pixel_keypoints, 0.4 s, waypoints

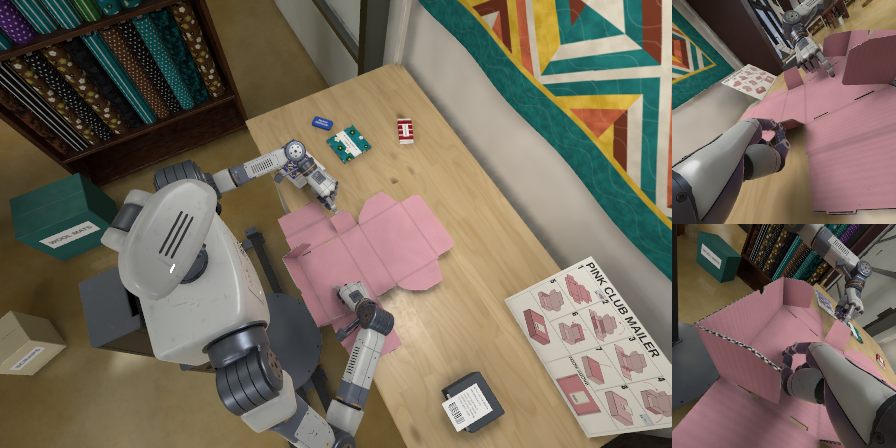R 40 251 1215, -1 36 93, -52 -80 30, 0, tips 33 78 95, 29 108 122, 5 41 64, -10 38 59, -22 37 54. L -26 -69 1326, 26 58 77, -68 -46 57, 0, tips 33 -78 94, 27 -106 123, 6 -41 64, -10 -38 59, -22 -37 55. Base. Camera 2021, -2 -40 -92

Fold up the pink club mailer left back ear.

R512604511513620508510612509t501500500i497492503m500500500r500500499l500500499 L491454464497483470500487470t500500500i505487494m500500500r500500500l500500500 B500500500
